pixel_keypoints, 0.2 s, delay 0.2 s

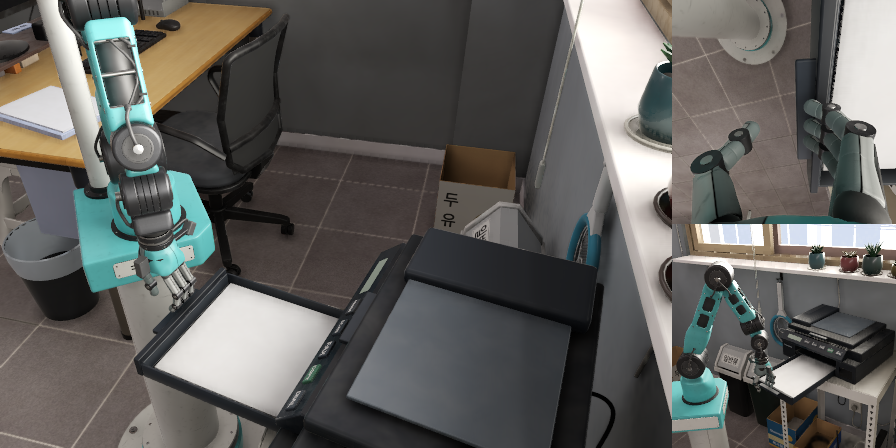R -311 130 1063, -2 81 58, 91 26 -33, 41, tips 0 -31 122, 19 25 123, 0 25 123, -19 25 123. Camera 795, 0 -81 -59

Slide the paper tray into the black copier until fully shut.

R319543521310602520333621528t500503500i500500500r500500500
